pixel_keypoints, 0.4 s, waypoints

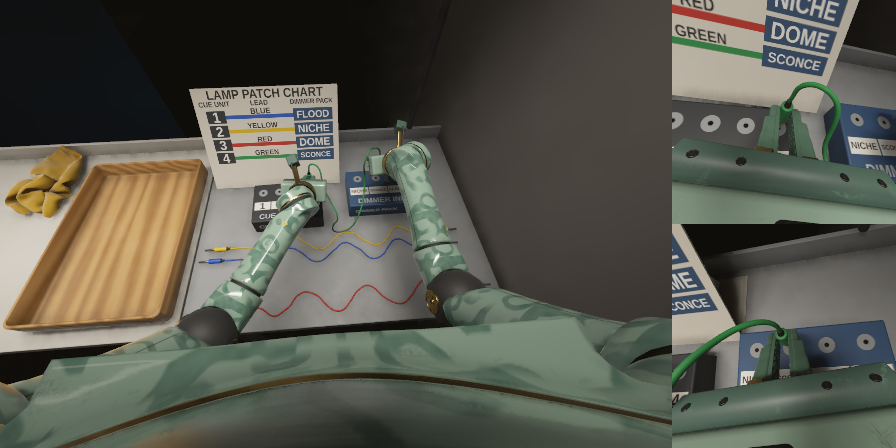R 129 -179 741, -13 -22 97, 98 -17 10, 12. L -78 -129 727, 2 -44 90, 100 2 -1, 12. Base. Head -4 59. Camera 676, 0 -51 -86

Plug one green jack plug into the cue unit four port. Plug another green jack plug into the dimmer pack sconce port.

R556415520539415517545413515 L468455508476435507470435507
